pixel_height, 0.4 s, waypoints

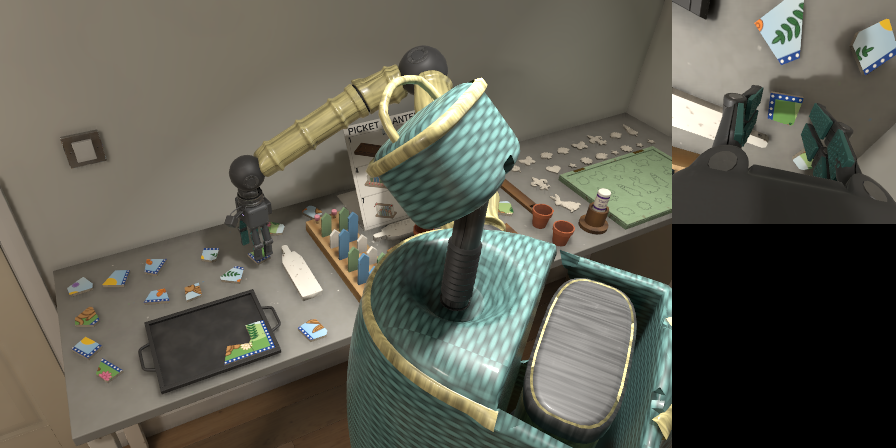R -219 1006 1152, 0 100 1, -56 0 83, 63. Base. Camera 1057, 0 63 78, 100 1 0

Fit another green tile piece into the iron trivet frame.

R256252023500500500498 B500500500
